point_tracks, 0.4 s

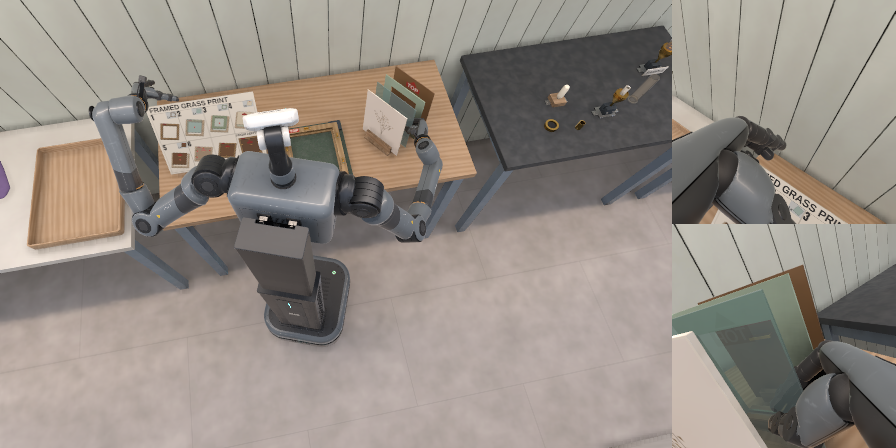R 288 -414 1684, -62 -30 73, 67 -68 29, 0, tips 17 36 124, 24 53 124, 6 52 125, -13 51 122. L -571 -433 1327, 50 -26 83, 82 46 -35, 96, tips 17 13 122, 29 -106 123, 6 -107 125, -18 -107 121. Base. Camera 1529, 0 -39 -92
0: (426.6, 127.6, 1.596)
1: (402.6, 125.3, 1.681)
2: (405.6, 122.4, 1.687)
3: (0.017, 0.036, 0.124)
4: (0.024, 0.053, 0.124)
5: (0.006, 0.052, 0.125)
6: (-0.013, 0.051, 0.122)
10: (127.7, 90.7, 1.228)
11: (173.3, 97.6, 1.307)
12: (149.8, 85.2, 1.347)
13: (0.017, 0.013, 0.122)
14: (0.029, -0.106, 0.123)
15: (0.006, -0.107, 0.125)
16: (-0.018, -0.107, 0.121)
base: (0.000, 0.000, 0.000)

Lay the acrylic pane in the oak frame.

0: (429.0, 121.2, 1.559)
1: (404.4, 119.2, 1.643)
2: (407.4, 116.2, 1.649)
3: (0.021, 0.067, 0.109)
4: (0.023, 0.038, 0.117)
5: (0.006, 0.042, 0.120)
6: (-0.013, 0.046, 0.119)
10: (127.8, 90.7, 1.228)
11: (173.4, 97.6, 1.307)
12: (149.9, 85.2, 1.347)
